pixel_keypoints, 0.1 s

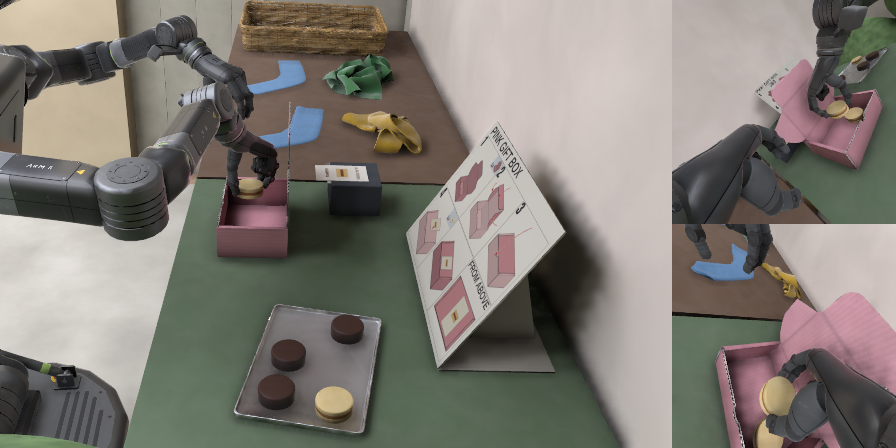R -173 -80 1423, -6 87 49, 72 -30 62, 50, tips 15 12 124, 24 77 125, 6 77 125, -10 43 56, -22 42 51. L -231 -244 1569, 24 92 32, -83 2 56, 52, tips 15 -13 124, 24 -80 125, 7 -80 125, -10 -40 66, -21 -39 60. Base. Camera 760, 6 -86 -50

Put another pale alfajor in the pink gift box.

R415367506404454509426443503t501510499i500495500m500495499r500500500l500500500 L380256499383338500409333498t500500500i500500499m500500500r500500500l500500500 B500500500
